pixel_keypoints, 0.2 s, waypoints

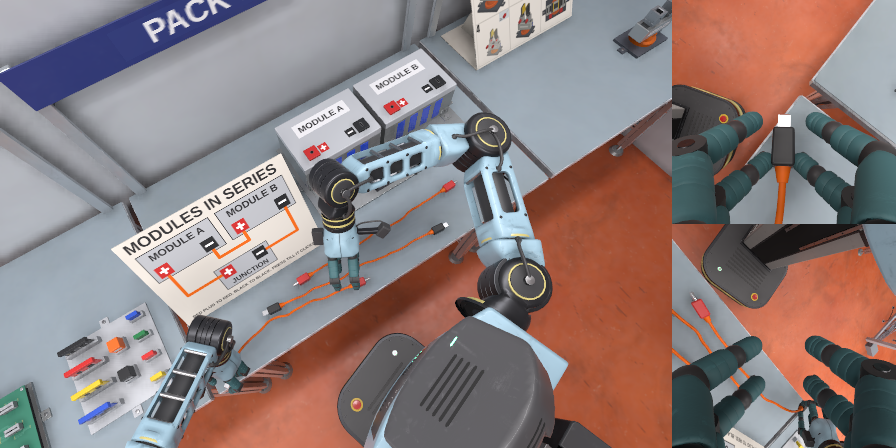R 22 105 777, 12 79 60, -3 61 -79, 32, tips 19 -24 131, 19 24 131, -19 24 131, -19 -24 131. L -257 360 896, -7 67 74, -94 -30 18, 32, tips 19 24 131, 19 -24 131, -19 -16 130, -19 15 130. Base. Camera 1012, -6 -38 -92

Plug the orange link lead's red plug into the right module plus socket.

R495536505511557527520584548t500500500i500500500m500500500r500500500 L382696500383722499399732500t500500500i500500500m500519492r500481491 B500500500
